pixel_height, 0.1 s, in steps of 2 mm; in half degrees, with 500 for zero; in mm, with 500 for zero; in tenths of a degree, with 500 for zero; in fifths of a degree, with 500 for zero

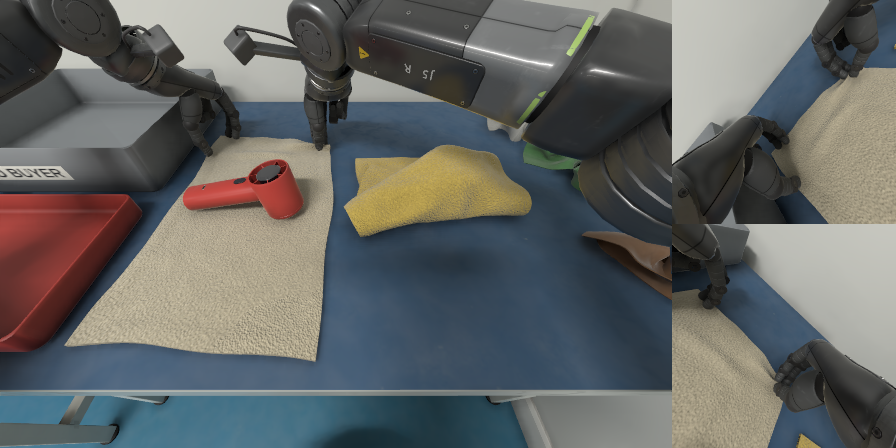R -31 235 417, -1 100 0, -11 0 99, 0, tips 17 39 123, 22 53 124, 6 47 125, -10 43 56, -22 42 51. L -219 231 414, 1 100 1, -41 1 -91, 50, tips 15 -14 125, 24 -79 125, 6 -79 125, -10 -40 66, -21 -39 60. Base. Head 0 20. Camera 1033, 0 75 66, 100 0 0

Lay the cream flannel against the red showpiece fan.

R319141398t502529486i498488495m497484490r500500500l501499501 L219141399t500500500i500500500m500500500r500500500l500500499 B500500500
